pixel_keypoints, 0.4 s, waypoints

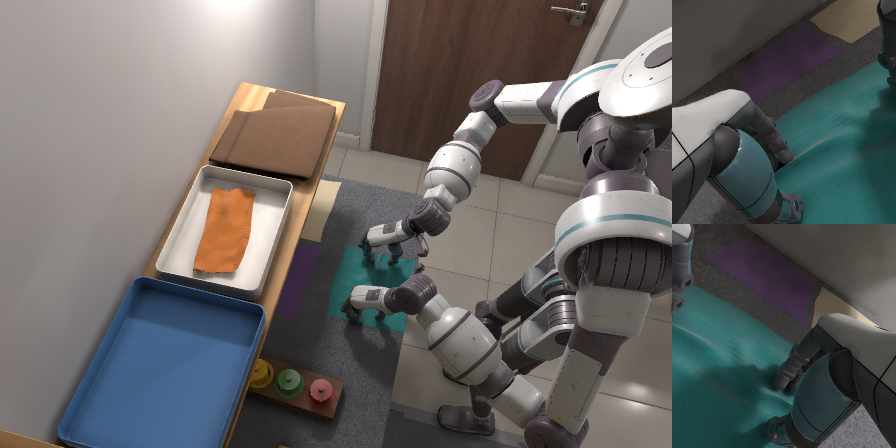R 129 104 1772, -6 60 80, -97 -22 10, 40, tips 21 19 153, 30 76 156, 6 82 155. L 82 253 1665, -4 55 84, 97 22 -10, 41, tips 21 -19 153, 29 -78 155, 6 -81 155. Base. Camera 1522, 4 -58 -82

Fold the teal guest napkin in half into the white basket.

R546516502550553502534547501t501501500i500497499m500492500 L531604501536634501518628501t501499500i500509500m500508500 B500500500
